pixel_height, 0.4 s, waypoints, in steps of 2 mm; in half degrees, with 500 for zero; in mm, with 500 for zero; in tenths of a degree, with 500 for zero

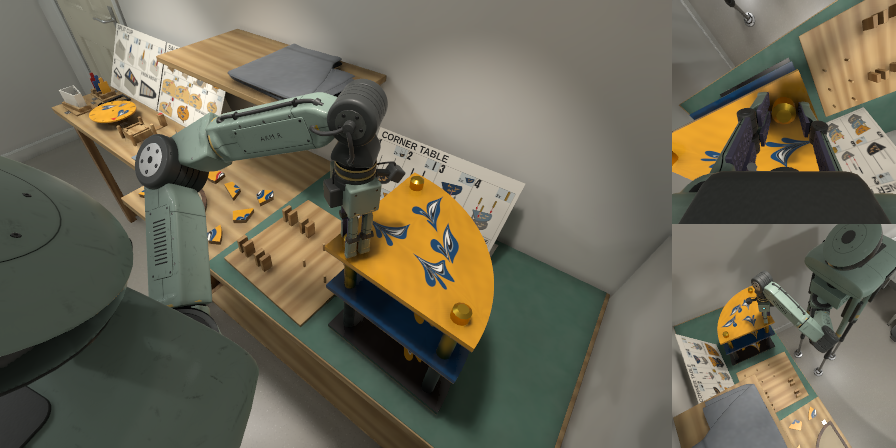R 26 485 445, -1 100 0, -37 0 93, 37. Base. Camera 1604, 0 71 70, 100 0 0

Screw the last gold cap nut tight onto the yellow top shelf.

R350237559500391500500
